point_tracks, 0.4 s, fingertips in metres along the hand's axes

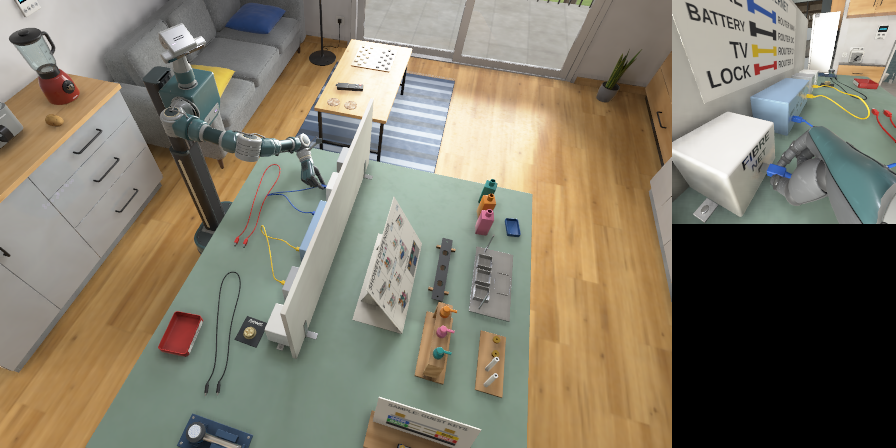R -66 -179 1877, 58 66 48, -22 69 -69, 2, tips 18 35 124, 18 58 126, 6 45 63, -10 43 56, -22 42 51. Base. Camera 2289, -1 -60 -80
0: (305.3, 166.1, 1.819)
1: (321.5, 183.3, 1.884)
2: (320.4, 186.3, 1.869)
3 thumb: (0.018, 0.035, 0.124)
4 index: (0.018, 0.058, 0.126)
5 middle: (0.006, 0.045, 0.063)
6 ring: (-0.010, 0.043, 0.056)
7 little: (-0.022, 0.042, 0.051)
base: (0.000, 0.000, 0.000)

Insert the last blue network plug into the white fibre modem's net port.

0: (306.9, 166.2, 1.819)
1: (323.0, 183.6, 1.884)
2: (321.9, 186.3, 1.870)
3 thumb: (0.019, 0.057, 0.116)
4 index: (0.020, 0.034, 0.115)
7 little: (-0.021, 0.042, 0.051)
